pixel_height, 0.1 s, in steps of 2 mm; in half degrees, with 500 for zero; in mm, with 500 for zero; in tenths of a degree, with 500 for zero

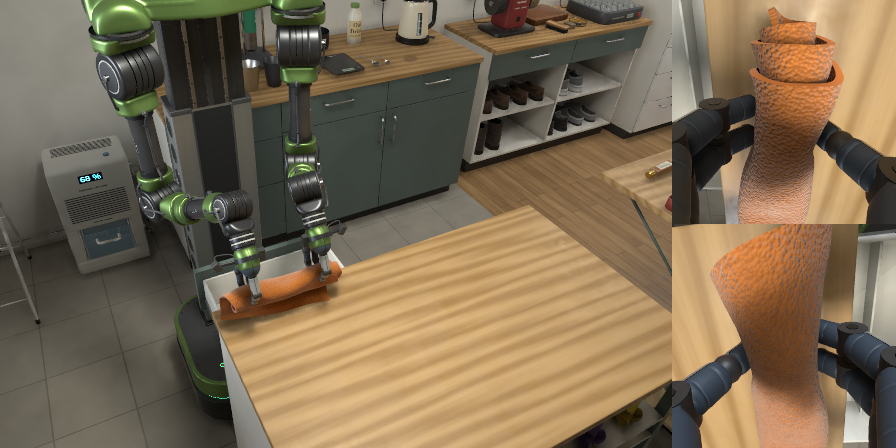R -191 1005 980, 2 100 -3, -45 4 89, 32, tips 0 -24 146, 12 25 147, -12 25 147. L -23 1005 1064, 2 100 -4, 45 -4 -89, 32, tips 0 24 145, 12 -25 147, -12 -25 147. Base. Camera 1901, 1 62 78, 100 -2 0

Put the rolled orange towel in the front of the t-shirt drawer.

R250291449501500500499t500501500i500500500m500500500 L317269449501500500499t500500500i500500500m500501500 B500500500
